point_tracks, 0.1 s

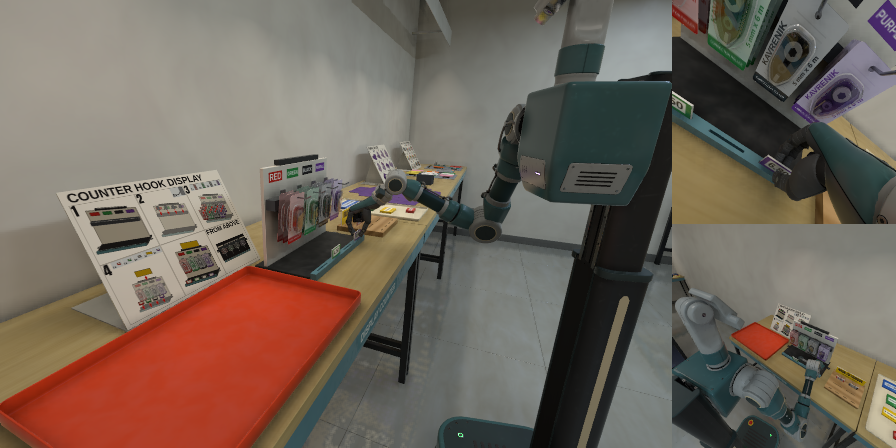R 75 29 1163, -10 95 30, -91 -21 37, 11, tips 15 34 124, 23 60 125, 6 60 125, -10 41 63, -22 40 57. Base. Camera 400, 2 -96 -28
0: (360.5, 198.0, 1.127)
1: (360.5, 232.3, 1.157)
2: (352.2, 230.3, 1.168)
3: (0.015, 0.034, 0.124)
4: (0.023, 0.060, 0.125)
5: (0.006, 0.060, 0.125)
6: (-0.010, 0.041, 0.063)
7: (-0.022, 0.040, 0.057)
base: (0.000, 0.000, 0.000)

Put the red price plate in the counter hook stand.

0: (360.5, 198.0, 1.127)
1: (360.5, 232.2, 1.157)
2: (352.2, 230.3, 1.168)
3: (0.015, 0.033, 0.124)
6: (-0.010, 0.040, 0.065)
7: (-0.022, 0.040, 0.058)
